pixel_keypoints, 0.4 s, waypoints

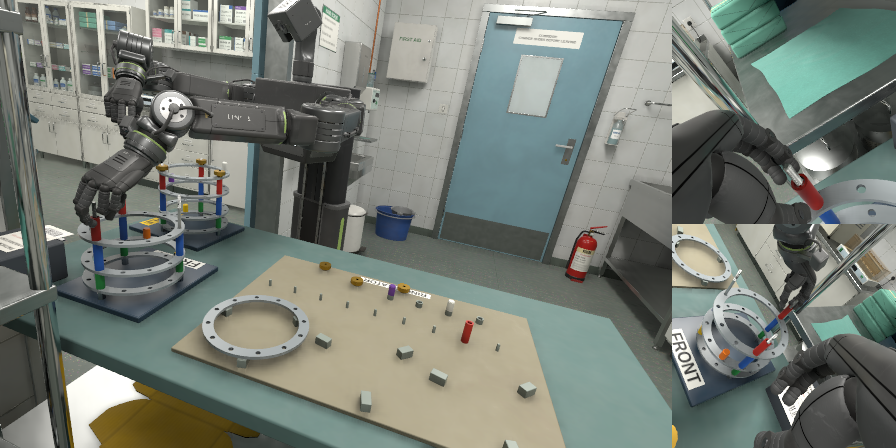R -454 -203 839, -13 94 33, 19 35 -92, 30, tips 12 18 105, 20 61 105, 6 60 105, -8 34 55, -18 33 50. L -381 -13 607, -36 87 34, 32 -23 92, 23, tips 12 -22 104, 20 -57 106, 5 -57 105, -8 -33 55, -18 -33 50. Base. Camera 400, 13 -94 -33

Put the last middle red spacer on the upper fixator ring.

R294278500300361496294365503t500501500i499500500r500500500l500500500 L333373484326476482309483489t500500500i500500500m500500500r500500500l500500500 B500500500
